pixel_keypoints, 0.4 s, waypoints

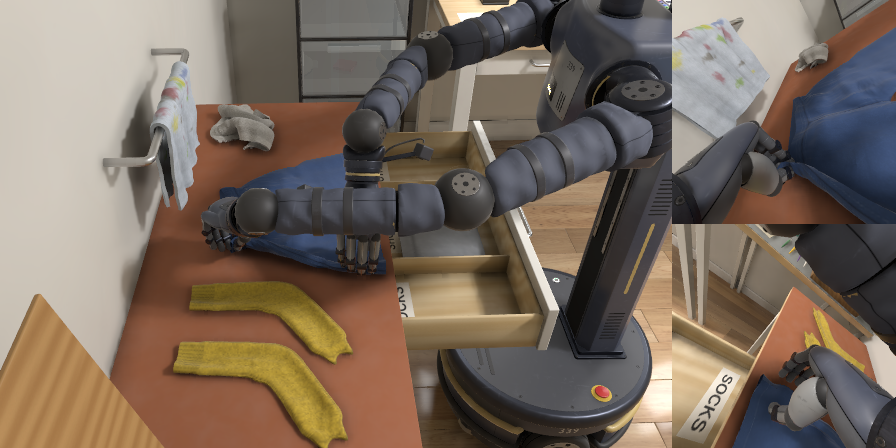R 58 56 1136, 1 72 69, -6 69 -72, 39, tips 15 20 124, 21 74 125, 4 74 125, -12 75 121, -28 77 109. L -186 33 1186, -12 65 75, 55 67 -50, 0, tips 15 -38 123, 21 -50 125, 4 -47 125, -13 -47 122, -28 -49 110. Base. Camera 1550, 0 -77 -63

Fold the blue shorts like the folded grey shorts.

R533475503532530504531569501t500500500i500500500m500500500r500500500l500500500 L399459500t505463479i496524487m502511493r500499500l500500500 B500500500
